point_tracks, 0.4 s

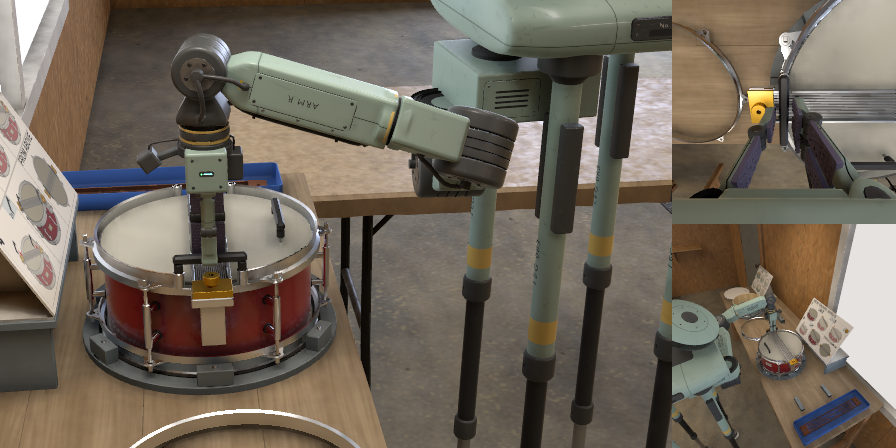R -167 31 1473, -1 91 41, -14 -41 90, 21. Base. Camera 1658, 1 -91 -41
0: (204.6, 161.2, 1.424)
1: (208.5, 253.0, 1.455)
2: (207.5, 239.8, 1.492)
base: (0.000, 0.000, 0.000)

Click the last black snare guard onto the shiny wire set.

0: (204.2, 160.2, 1.423)
1: (208.4, 253.4, 1.451)
2: (207.2, 237.7, 1.494)
